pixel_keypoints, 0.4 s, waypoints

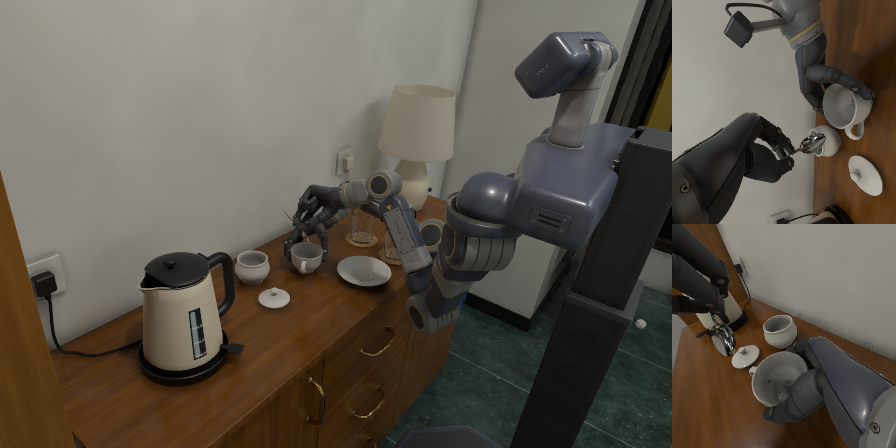R -80 87 1279, -6 92 -38, -100 -7 -1, 77, tips 15 1 125, 21 93 126, 4 92 126, -12 90 122, -28 91 109. L -86 2 1158, -75 66 0, 43 48 -76, 2, tips 15 -37 124, 24 -54 126, 6 -54 125, -10 -42 57, -22 -42 51. Camera 1529, 8 -88 -47

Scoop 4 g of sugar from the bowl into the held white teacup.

R474489502484550502455547502t502512501i500489501m500500500r500500500l500501499 L504457488472511497470507492t500492497i499504499m500503499r500501500l501501500
